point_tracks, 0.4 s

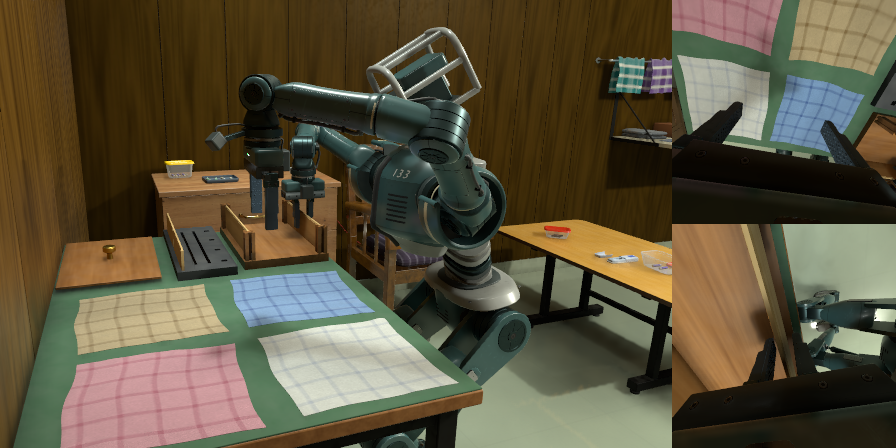R -91 -3 1528, -2 96 27, 93 -8 36, 24. L -128 -17 978, -2 96 26, -34 -25 91, 110. Base. Camera 458, 2 -96 -26
0: (302.1, 179.2, 1.496)
1: (294.2, 222.6, 1.520)
2: (309.5, 221.4, 1.536)
10: (261.5, 145.2, 0.947)
11: (255.0, 204.9, 1.037)
12: (271.1, 222.4, 0.919)
base: (0.000, 0.000, 0.000)

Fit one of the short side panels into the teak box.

0: (302.2, 175.9, 1.494)
1: (294.3, 219.4, 1.518)
2: (309.7, 218.2, 1.534)
10: (261.4, 145.0, 0.947)
11: (255.0, 204.7, 1.037)
12: (271.0, 222.2, 0.919)
